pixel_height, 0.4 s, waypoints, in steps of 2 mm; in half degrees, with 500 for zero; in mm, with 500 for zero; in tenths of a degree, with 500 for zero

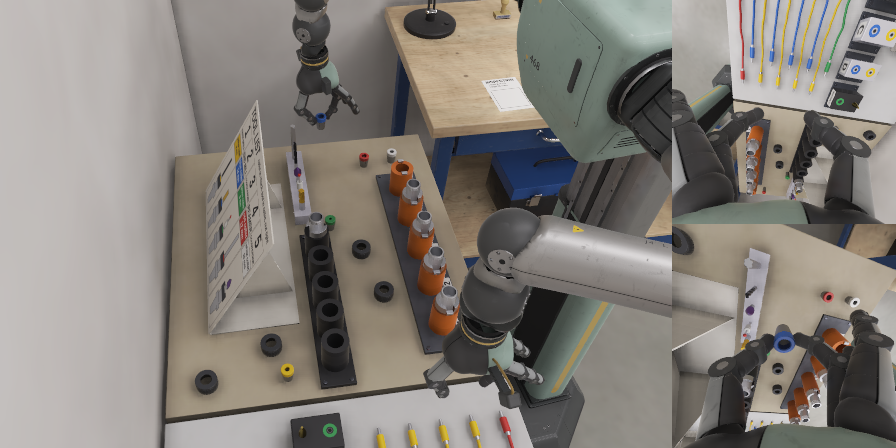R -30 882 1127, 6 100 4, 88 -8 47, 19, tips 0 -19 144, 23 79 145, 0 17 146, -23 81 144. L 193 817 423, 1 100 1, -97 1 -24, 46, tips 0 33 145, 23 -102 129, 0 -31 146, -23 -102 129. Base. Camera 1951, 1 74 67, 100 -1 0

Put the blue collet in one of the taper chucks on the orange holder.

R364141540500500499485t500512496i500500500m500482493r500500500 L464383567500500500499t500500500i500500500m500500500r500500500 B500500500
